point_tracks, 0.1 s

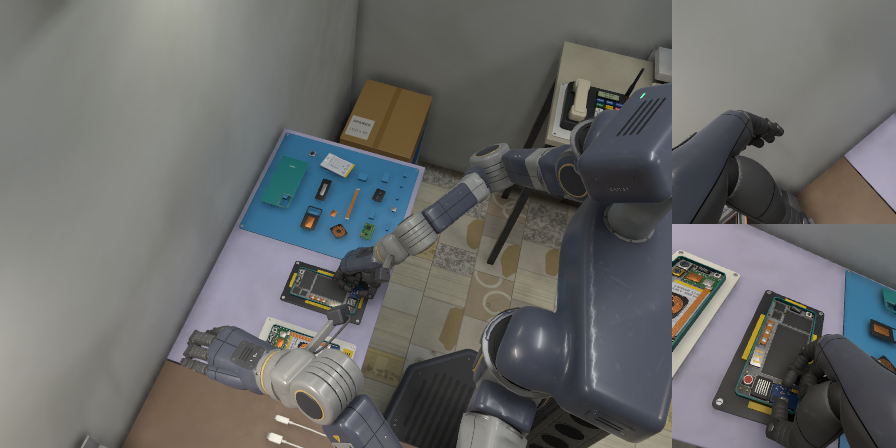R 42 156 1336, -3 77 63, -90 -29 31, 7, tips 18 31 107, 18 61 108, 7 44 67, -10 42 60, -21 41 54. L -153 206 900, -26 42 87, 84 55 -1, 96, tips 15 12 123, 21 -106 124, 4 -106 125, -12 -107 122, -28 -104 102. Base. Camera 2029, 4 -55 -84
0: (356.8, 252.8, 1.261)
1: (359.6, 294.8, 1.332)
2: (348.6, 290.9, 1.341)
3: (0.018, 0.031, 0.107)
4: (0.018, 0.061, 0.108)
5: (0.007, 0.044, 0.067)
6: (-0.010, 0.042, 0.060)
7: (-0.021, 0.041, 0.054)
10: (243.7, 340.4, 0.796)
11: (265.6, 381.6, 0.899)
12: (200.9, 339.1, 0.900)
13: (0.015, 0.012, 0.123)
14: (0.021, -0.106, 0.124)
15: (0.004, -0.106, 0.125)
16: (-0.012, -0.107, 0.122)
17: (-0.028, -0.104, 0.102)
base: (0.000, 0.000, 0.000)

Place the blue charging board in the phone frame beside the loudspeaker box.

0: (356.8, 253.0, 1.261)
1: (359.4, 294.9, 1.333)
2: (348.9, 291.2, 1.341)
3: (0.018, 0.031, 0.108)
4: (0.018, 0.060, 0.108)
10: (243.6, 340.4, 0.796)
11: (265.5, 381.7, 0.899)
12: (200.8, 339.2, 0.901)
